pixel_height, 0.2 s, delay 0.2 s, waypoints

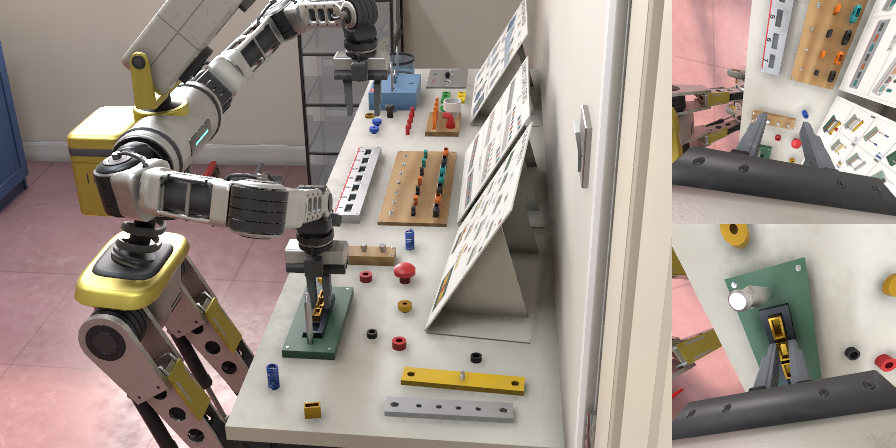R -79 945 1565, 1 100 1, 99 -1 -17, 14. L 22 698 1926, 0 100 0, 99 0 -17, 47. Base. Camera 986, -2 45 89, 100 5 0

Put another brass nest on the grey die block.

R319297047500500501512 L363108289 B500500500
